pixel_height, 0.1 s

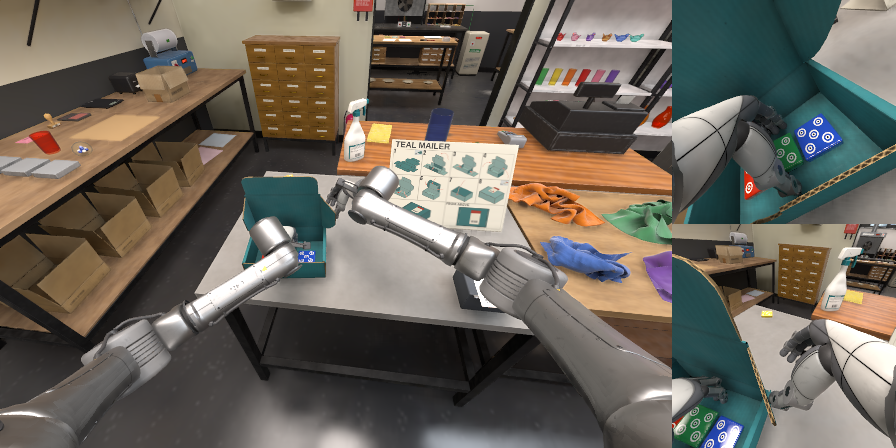R -15 525 641, -51 86 1, -3 -3 100, 59, tips 13 15 134, 25 91 136, 6 89 136, -11 89 131. L -146 646 556, -1 100 2, 1 2 -100, 84, tips 10 1 134, 25 -100 136, 6 -99 135, -11 -101 132. Base. Head 3 42. Camera 664, 0 68 74, 100 0 0

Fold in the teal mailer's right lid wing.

R325211138499500506494t500503500i500496500m500495500r500495500 L290257005501499499485t500492501i500502500m501500500r500500500 B500500500
